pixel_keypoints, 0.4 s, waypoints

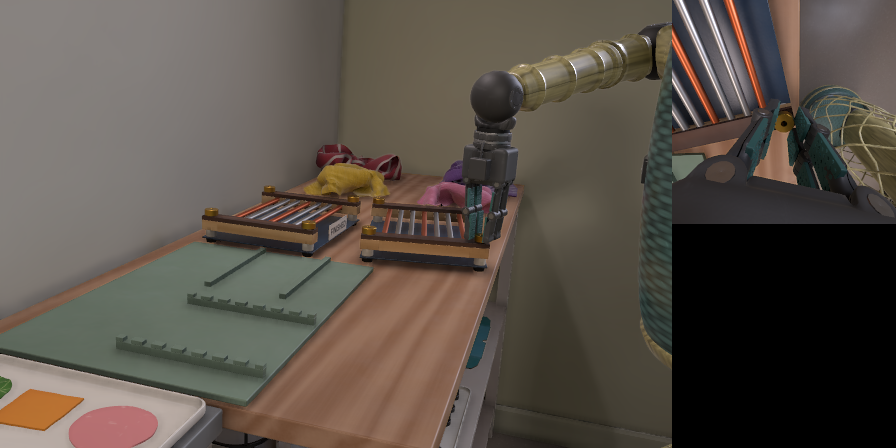R 260 9 1199, -5 97 24, 79 19 -58, 22. Base. Camera 366, 5 -97 -24

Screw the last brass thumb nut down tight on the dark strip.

R651405501629505489661506511 B500500500
